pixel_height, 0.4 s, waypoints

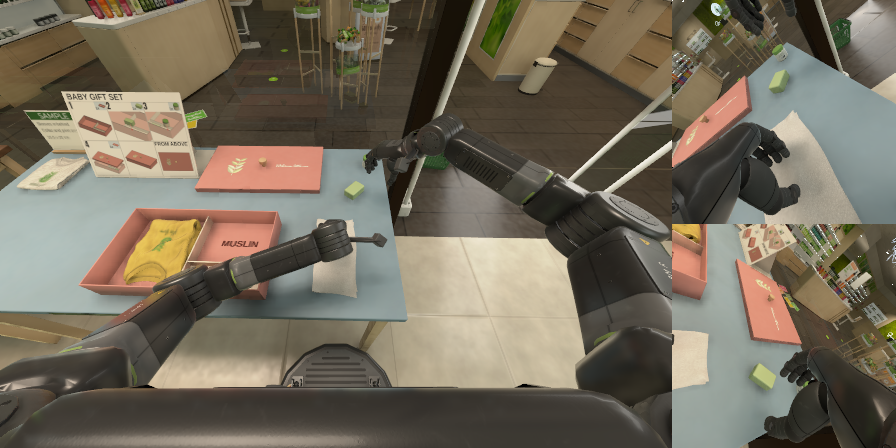R 132 451 523, 0 99 14, -74 -10 67, 57, tips 15 10 125, 21 83 125, 4 83 125, -12 83 121, -28 85 109. L 8 577 349, 0 100 0, 0 0 -100, 39, tips 15 -20 124, 21 -74 125, 4 -74 125, -13 -75 121, -28 -76 109. Base. Head 0 52. Camera 615, 0 80 60, 100 0 0

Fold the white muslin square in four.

R379174164500505500499t500500500i500499500m500499500r500500500 L337249015500500500499t500500500i500500500m500500500r500500500l500500500
